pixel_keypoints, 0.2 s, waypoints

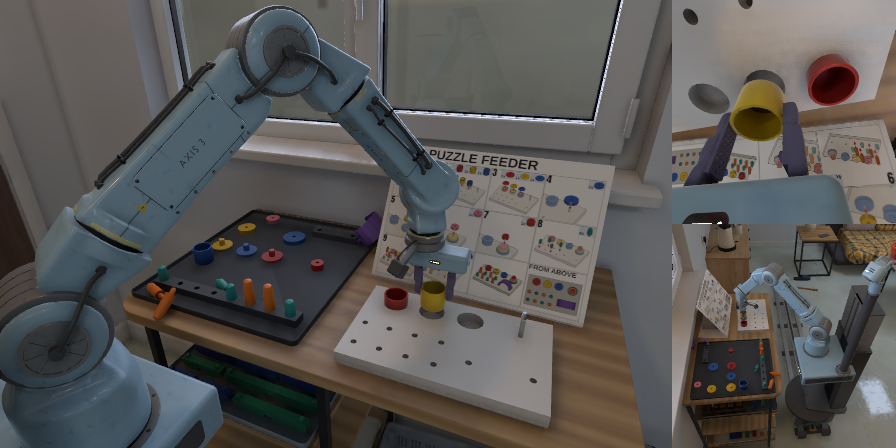R 158 114 793, 3 90 44, -90 -16 40, 45. Base. Camera 532, -3 -90 -44

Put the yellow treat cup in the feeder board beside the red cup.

R588509502598600505569590500 B500500500
